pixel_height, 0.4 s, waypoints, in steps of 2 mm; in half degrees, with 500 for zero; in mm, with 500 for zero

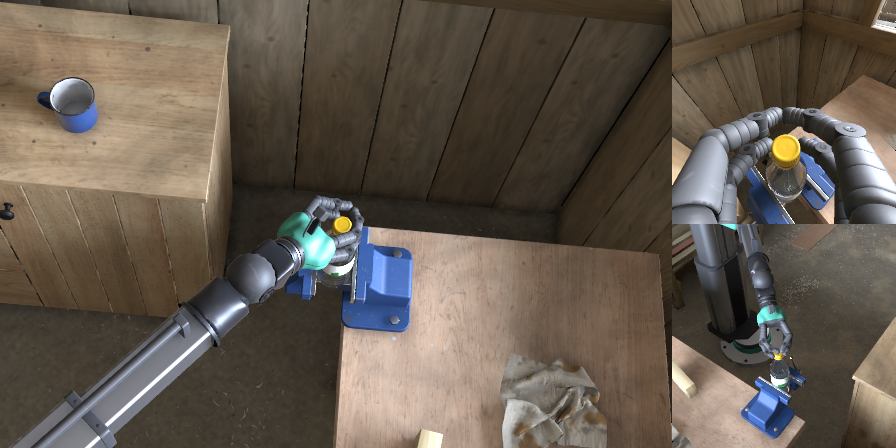R 129 1506 699, 62 46 64, 72 0 -70, 0, tips 18 -8 143, 18 6 142, -18 21 147, -18 -19 146. Camera 2679, 7 91 41, 100 -7 0

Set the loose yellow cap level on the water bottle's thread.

R346218586500546500510t500494502i500508503m500493498r500506498
